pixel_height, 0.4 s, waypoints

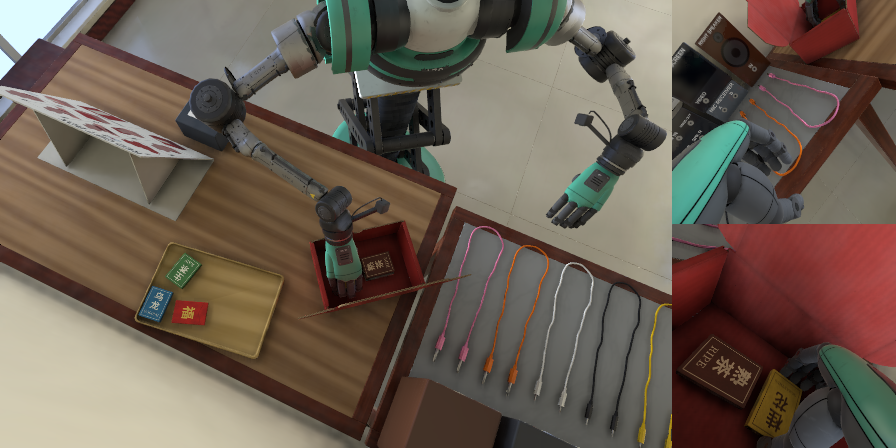R 60 952 217, 0 100 1, 24 1 -97, 69, tips 15 4 124, 21 88 125, 4 88 125, -13 87 122, -28 90 109. L 547 865 352, 0 99 -12, 68 9 73, 35, tips 15 -22 124, 21 -72 125, 4 -72 125, -12 -72 121, -27 -74 109. Base. Camera 975, 3 94 34, 100 -3 0

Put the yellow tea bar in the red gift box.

R348265088500500500508t500495500i500505500m500505500r500507500l499505498 L558208109500500500499t501500501i501500500m500501500r500500501l500500500 B500500500
